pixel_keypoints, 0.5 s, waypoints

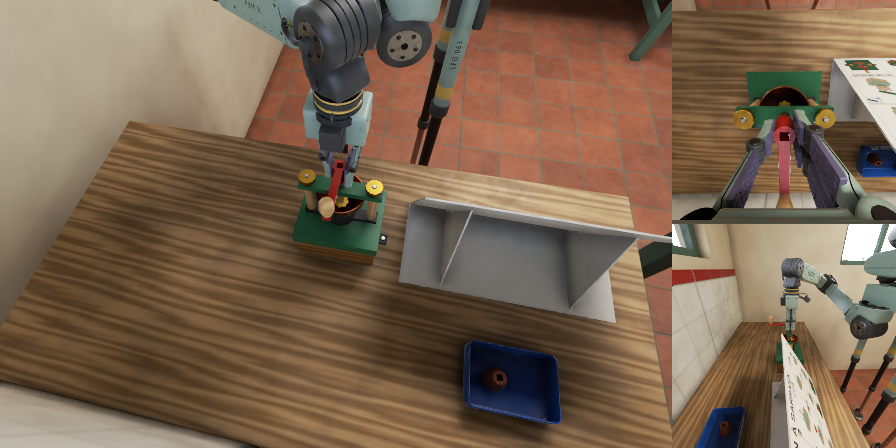R 6 -91 598, 2 46 89, 97 19 -12, 22. Base. Camera 725, -2 -46 -89

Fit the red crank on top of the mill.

R501353531492423526513429527 B500500500
